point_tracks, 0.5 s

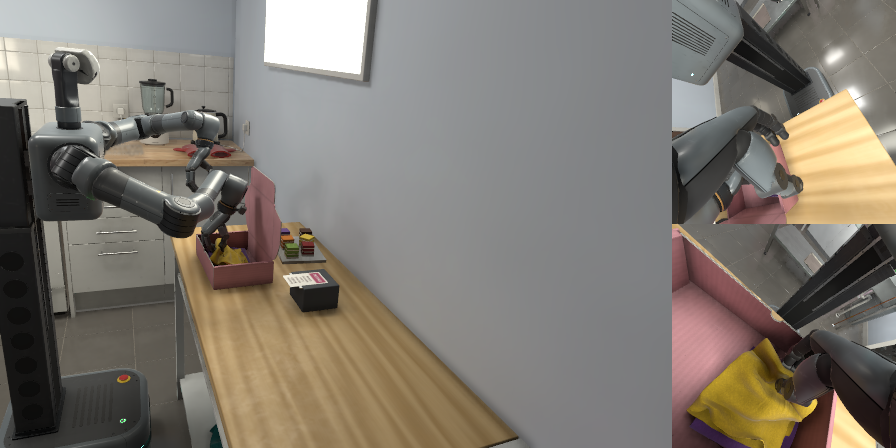R -396 86 1626, 13 86 49, -92 28 -27, 1, tips 17 41 122, 24 58 124, 6 59 124, -14 58 121. L -484 -143 1769, 35 87 35, 71 -49 50, 59, tips 17 -9 124, 27 -84 125, 6 -85 124, -16 -85 121. Base. Camera 1478, 9 -94 -32
0: (209.6, 217.6, 1.567)
1: (221.5, 247.4, 1.628)
2: (215.5, 249.2, 1.623)
3: (0.017, 0.041, 0.122)
4: (0.024, 0.058, 0.124)
5: (0.006, 0.059, 0.124)
6: (-0.014, 0.058, 0.121)
10: (189.3, 154.5, 1.727)
11: (213.1, 179.6, 1.789)
12: (194.9, 189.2, 1.749)
13: (0.017, -0.009, 0.124)
14: (0.027, -0.084, 0.125)
15: (0.006, -0.085, 0.124)
16: (-0.016, -0.085, 0.121)
base: (0.000, 0.000, 0.000)

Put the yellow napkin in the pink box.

0: (210.8, 217.2, 1.568)
1: (226.3, 245.8, 1.633)
2: (213.0, 249.9, 1.621)
3: (0.017, 0.025, 0.123)
4: (0.026, 0.068, 0.124)
5: (0.006, 0.068, 0.124)
6: (-0.015, 0.069, 0.121)
10: (189.3, 154.5, 1.727)
11: (213.2, 179.6, 1.789)
12: (194.8, 189.3, 1.749)
13: (0.017, -0.008, 0.124)
14: (0.027, -0.085, 0.125)
15: (0.006, -0.086, 0.124)
